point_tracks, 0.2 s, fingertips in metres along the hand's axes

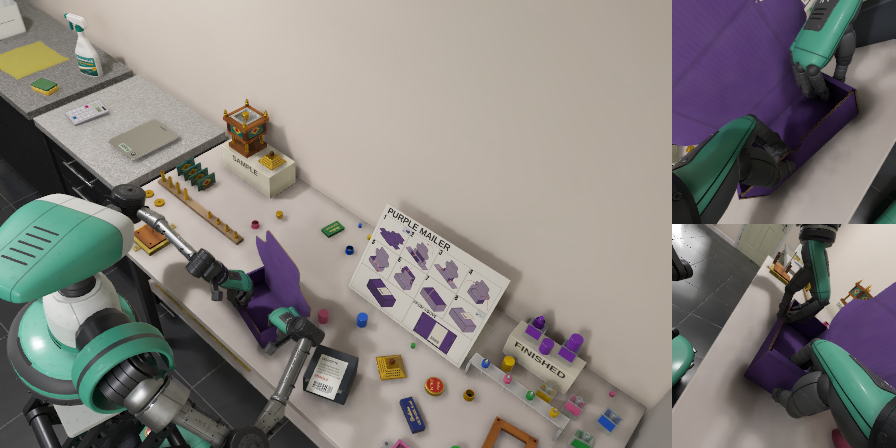R -169 317 1637, -16 58 80, -55 -72 42, 3, tips 16 35 124, 22 53 125, 5 53 125, -13 53 122, -27 54 110. L -280 236 1671, -11 73 68, -92 19 -36, 0, tips 15 -40 124, 21 -53 126, 4 -51 124, -13 -48 122, -27 -49 109. Base. Camera 2267, 5 -70 -71
0: (279.7, 314.5, 1.541)
1: (278.3, 336.7, 1.632)
2: (274.2, 330.2, 1.642)
3 thumb: (0.016, 0.035, 0.124)
4 index: (0.022, 0.053, 0.125)
5 middle: (0.005, 0.053, 0.125)
6 ring: (-0.013, 0.053, 0.122)
7 little: (-0.027, 0.054, 0.110)
10: (239.4, 276.5, 1.590)
11: (236.0, 304.6, 1.667)
12: (242.7, 303.0, 1.674)
13 thumb: (0.015, -0.040, 0.124)
14 index: (0.021, -0.053, 0.126)
15 middle: (0.004, -0.051, 0.124)
16 ring: (-0.013, -0.048, 0.122)
17 little: (-0.027, -0.049, 0.109)
base: (0.000, 0.000, 0.000)

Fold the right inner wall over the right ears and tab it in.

0: (287.7, 321.1, 1.527)
1: (285.4, 342.8, 1.618)
2: (281.6, 337.3, 1.626)
3 thumb: (0.019, 0.068, 0.108)
4 index: (0.019, 0.034, 0.116)
5 middle: (0.005, 0.042, 0.119)
6 ring: (-0.012, 0.047, 0.119)
7 little: (-0.026, 0.050, 0.108)
10: (243.7, 284.4, 1.573)
11: (239.9, 312.6, 1.649)
12: (246.6, 310.8, 1.657)
13 thumb: (0.016, -0.072, 0.108)
14 index: (0.018, -0.025, 0.110)
15 middle: (0.005, -0.047, 0.122)
16 ring: (-0.012, -0.045, 0.120)
